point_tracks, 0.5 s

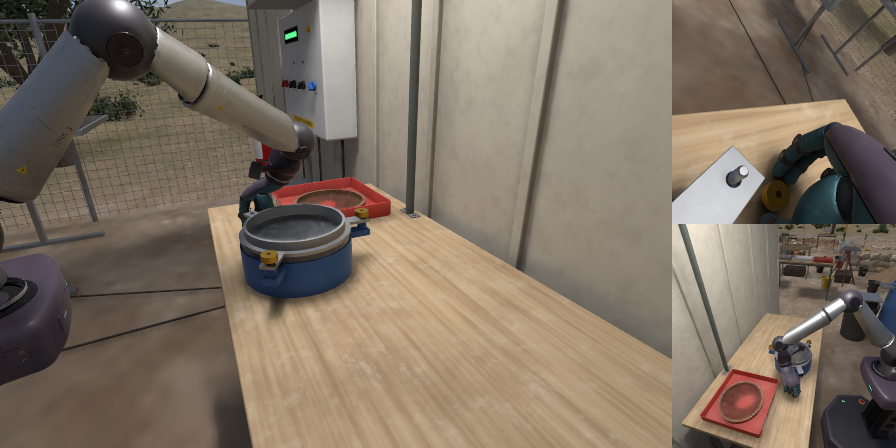R -177 11 886, 4 92 39, -87 -16 47, 35, tips 15 22 125, 24 72 125, 7 72 125, -10 40 66, -21 39 60. Base. Camera 1162, -4 -92 -39
0: (252.8, 177.9, 0.840)
1: (268.5, 229.4, 0.873)
2: (250.3, 225.6, 0.899)
3: (0.015, 0.022, 0.125)
4: (0.024, 0.072, 0.125)
5: (0.007, 0.072, 0.125)
6: (-0.010, 0.040, 0.066)
7: (-0.021, 0.039, 0.060)
base: (0.000, 0.000, 0.000)

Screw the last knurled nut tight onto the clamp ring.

0: (252.8, 177.9, 0.840)
1: (263.6, 228.3, 0.880)
2: (255.0, 226.5, 0.892)
3: (0.015, 0.032, 0.125)
4: (0.024, 0.062, 0.125)
5: (0.007, 0.061, 0.126)
